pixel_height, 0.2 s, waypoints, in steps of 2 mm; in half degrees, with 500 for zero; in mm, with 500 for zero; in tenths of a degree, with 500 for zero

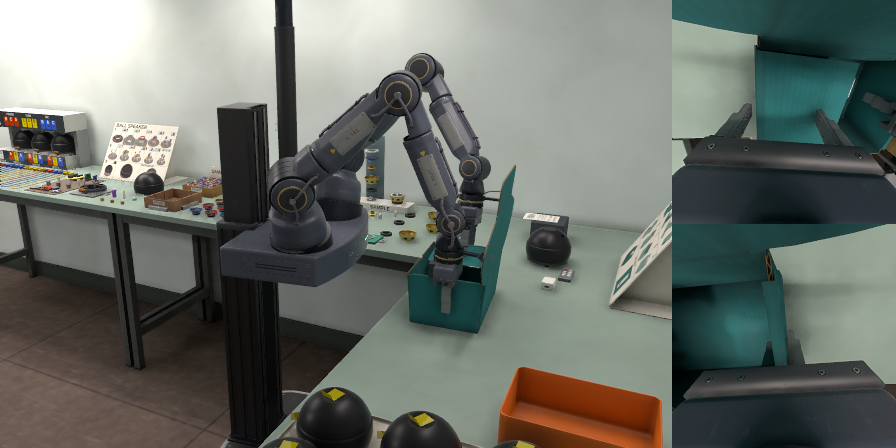R 265 637 1332, 1 100 -1, -39 0 -92, 9. L 353 568 1542, -8 98 -19, -38 -21 -90, 91. Base. Camera 1475, 0 30 95, 100 1 0

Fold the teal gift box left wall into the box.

R446306418501500501498 L465261437514500494501 B500500500
